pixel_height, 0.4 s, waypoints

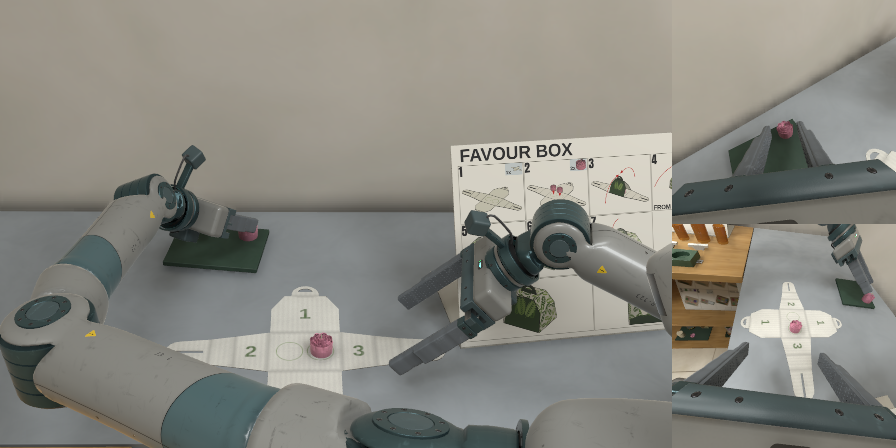R 109 779 905, -70 71 10, 15 0 99, 128. L -156 799 1207, 40 58 71, 87 0 -49, 48. Camera 862, 1 55 83, 100 -2 0

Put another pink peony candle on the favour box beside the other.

R404329084 L245225034500500500496
